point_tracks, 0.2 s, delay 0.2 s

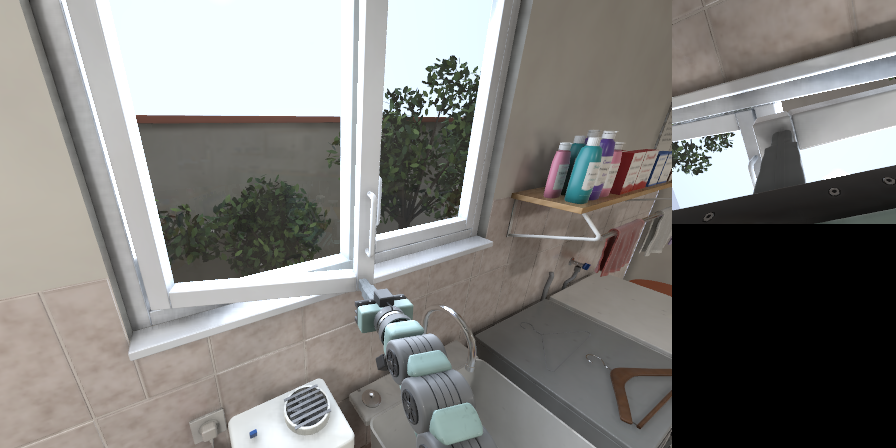R 69 152 693, -25 -27 93, -97 8 -23, 0. Base. Head -30 20. Camera 934, 0 -94 -35
0: (382.6, 311.9, 0.582)
1: (366.8, 283.8, 0.695)
2: (359.1, 284.8, 0.691)
base: (0.000, 0.000, 0.000)
head: (-0.520, 0.355)

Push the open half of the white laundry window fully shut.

0: (369.5, 291.7, 0.650)
1: (357.4, 269.0, 0.764)
2: (350.3, 269.9, 0.760)
